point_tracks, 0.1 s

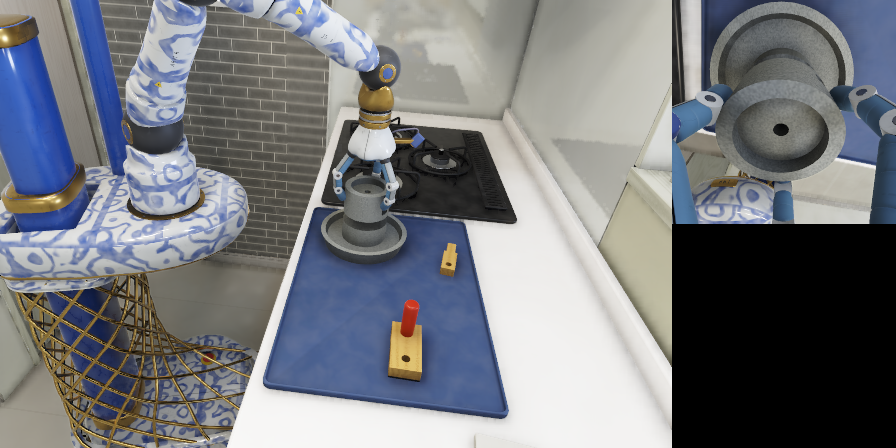R 65 -63 926, -5 83 55, -36 50 -79, 86, tips 0 -54 147, 43 24 147, -44 24 147. Base. Camera 1429, 5 -84 -55
0: (371.8, 137.5, 0.860)
1: (374.1, 181.3, 0.968)
2: (358.1, 204.4, 0.884)
3: (0.000, -0.054, 0.147)
4: (0.043, 0.024, 0.147)
5: (-0.044, 0.024, 0.147)
base: (0.000, 0.000, 0.000)

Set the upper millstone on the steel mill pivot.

0: (370.9, 141.9, 0.866)
1: (372.3, 186.5, 0.967)
2: (358.6, 206.5, 0.896)
3: (0.000, -0.031, 0.144)
4: (0.010, 0.006, 0.136)
5: (-0.010, 0.006, 0.137)
